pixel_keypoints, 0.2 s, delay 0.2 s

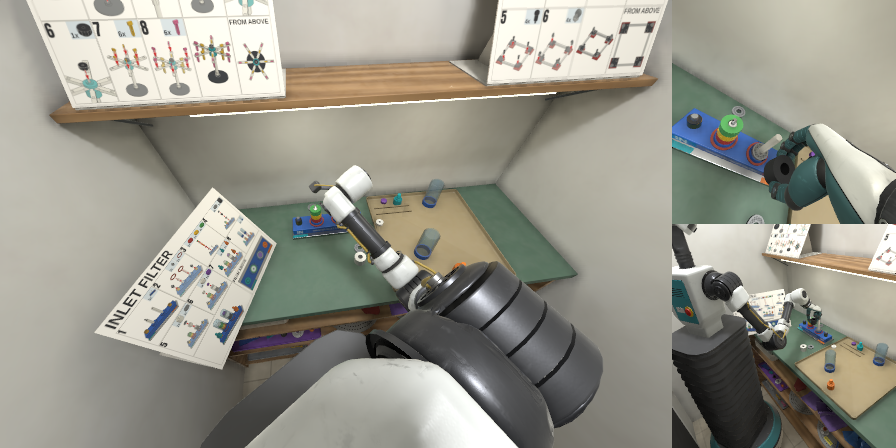R 31 -55 773, 0 64 77, 0 -77 64, 32, tips 15 23 124, 24 70 125, 7 71 125, -9 41 57, -21 40 52. Base. Head -38 50. Camera 720, 0 -64 -77

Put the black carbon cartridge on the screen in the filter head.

R502407527501455531503445517t501512498i499495499m500493498r499501499l500500500 B500500500
